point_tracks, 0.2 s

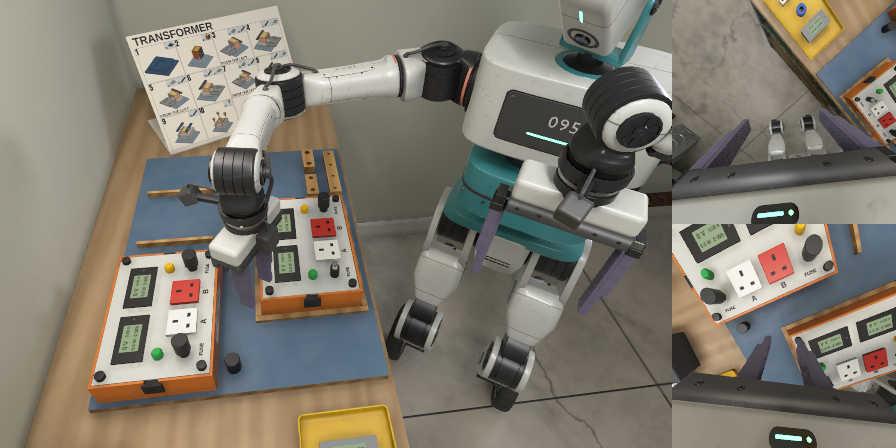R -137 109 790, -3 69 72, 40 -66 64, 48. L 256 76 605, -4 70 72, -89 -35 29, 128. Base. Camera 771, 4 -70 -72
0: (248.1, 239.9, 0.704)
1: (245.2, 301.1, 0.769)
2: (265.2, 271.8, 0.812)
10: (565.4, 216.1, 0.519)
11: (474.3, 259.7, 0.626)
12: (588.3, 302.9, 0.583)
base: (0.000, 0.000, 0.000)

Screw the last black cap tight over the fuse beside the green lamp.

0: (236.0, 261.8, 0.685)
1: (236.2, 324.0, 0.748)
2: (251.9, 291.3, 0.794)
10: (565.5, 216.2, 0.519)
11: (474.3, 259.7, 0.626)
12: (588.3, 302.9, 0.583)
